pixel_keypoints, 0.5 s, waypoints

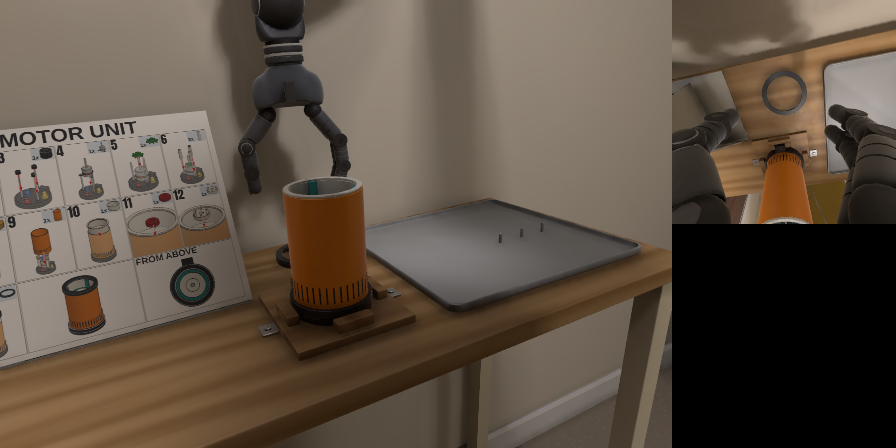R -65 -78 735, 8 95 32, 98 -13 14, 117, tips 0 -71 177, 15 69 179, -15 69 178. Base. Camera 307, -7 -94 -32

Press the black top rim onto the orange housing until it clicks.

R458408551425517550505502550t500500500i500500500m500500500 B500500500
